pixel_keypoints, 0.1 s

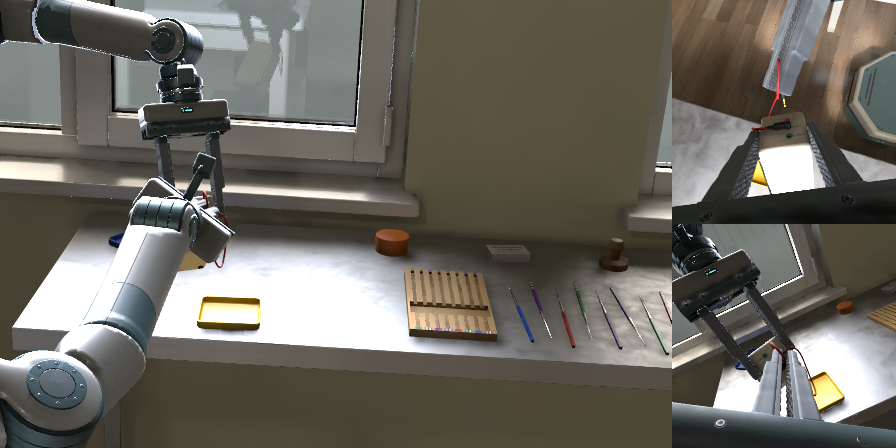R -189 -18 1622, 9 -9 99, 80 60 -2, 6. L -210 -17 1686, 14 99 -6, -92 10 -38, 60. Camera 786, 6 -94 -35

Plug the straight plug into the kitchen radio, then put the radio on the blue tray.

R349494508362475507373488507 L350364500338484501383477499
